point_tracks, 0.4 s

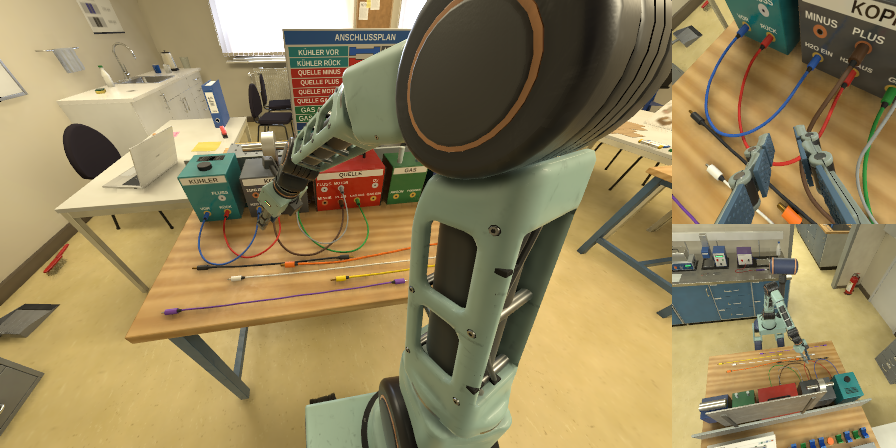R -197 -11 649, -47 40 79, 56 -55 62, 28. Base. Head -9 41. Camera 547, 0 -75 -66
0: (278.4, 199.1, 0.555)
1: (260.8, 223.7, 0.635)
2: (273.1, 214.7, 0.664)
base: (0.000, 0.000, 0.000)
head: (-0.151, 0.720)

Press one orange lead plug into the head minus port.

0: (294.0, 206.3, 0.553)
1: (271.8, 235.6, 0.616)
2: (279.6, 224.4, 0.650)
head: (-0.148, 0.720)
